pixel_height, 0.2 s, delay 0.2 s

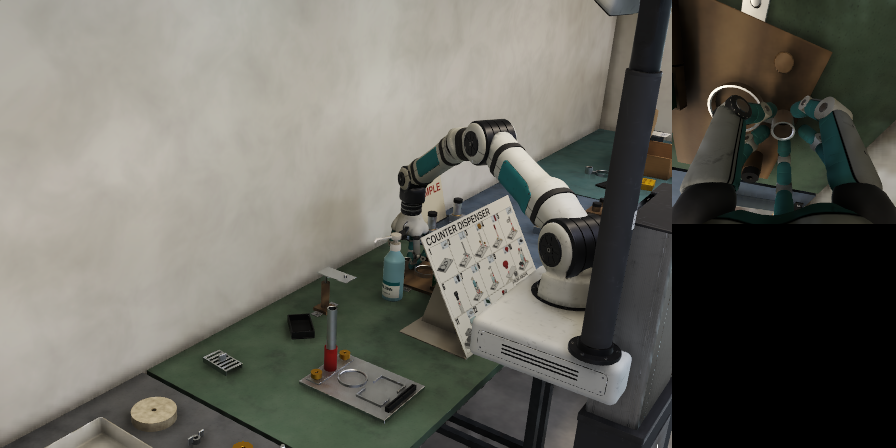R 235 908 2018, 0 100 1, -32 -1 95, 38, tips 0 -27 147, 26 -9 147, 16 22 147, -16 22 147, -26 -8 147. Base. Camera 943, 1 37 93, 100 -3 0

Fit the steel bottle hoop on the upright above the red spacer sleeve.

R407259035500500500486t500507500i493503500m495493500r504495500l507502500 B500500500
